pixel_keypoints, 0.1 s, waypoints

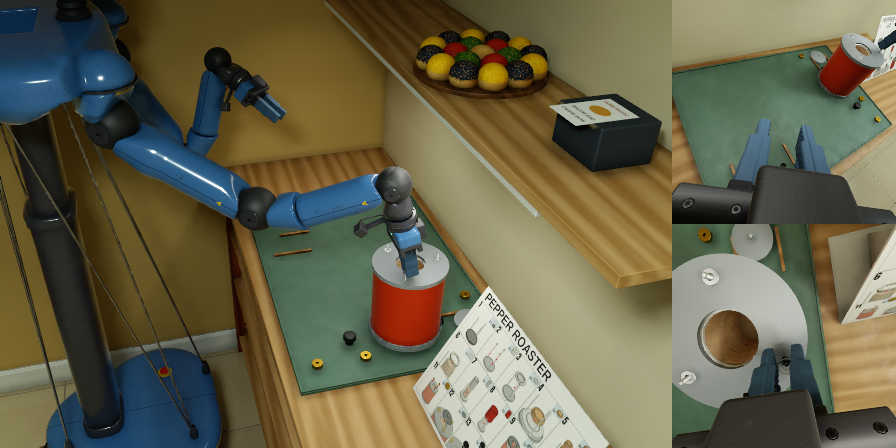R 164 97 1508, 21 79 58, 25 53 -81, 16. L -161 -301 1878, 74 67 -2, -37 39 -84, 28. Base. Camera 1156, 1 -84 -55

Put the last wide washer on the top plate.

R563503502570561499574572503 L409292499437340500445333500 B500500500
